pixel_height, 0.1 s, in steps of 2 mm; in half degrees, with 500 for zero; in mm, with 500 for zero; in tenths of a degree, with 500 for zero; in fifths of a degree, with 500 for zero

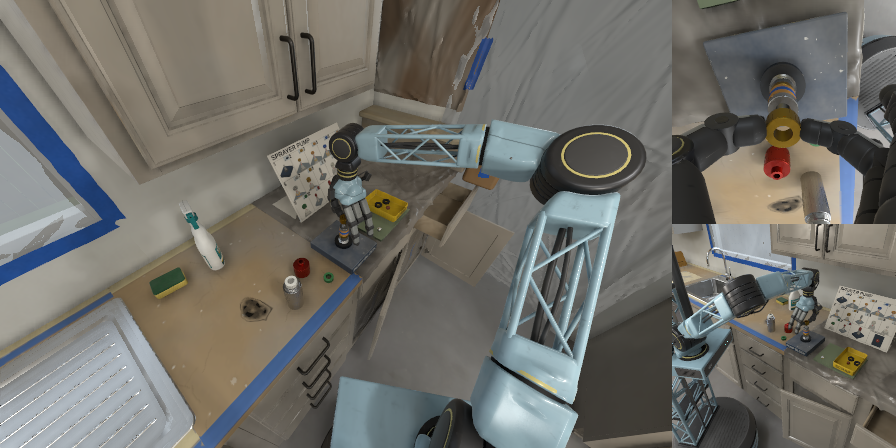R 31 571 609, -1 100 -1, 60 0 -80, 26, tips 0 -26 157, 30 95 176, 0 23 160, -30 96 176. Base. Head 10 44. Camera 1640, 0 70 72, 100 0 0

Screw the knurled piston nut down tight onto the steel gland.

R344219534501500500485t500508497i500500500m500488494r500500500 B500500500
